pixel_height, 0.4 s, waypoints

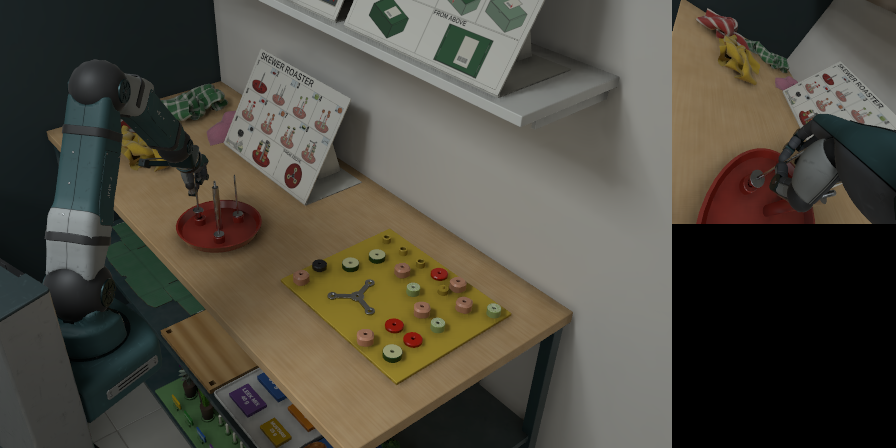R -339 982 1546, 1 100 6, 20 -6 98, 0, tips 18 37 106, 20 52 108, 6 44 66. Base. Camera 1081, 0 57 82, 100 0 0

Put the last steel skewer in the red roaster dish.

R198191098500500500500t501503499i500498499m500500501
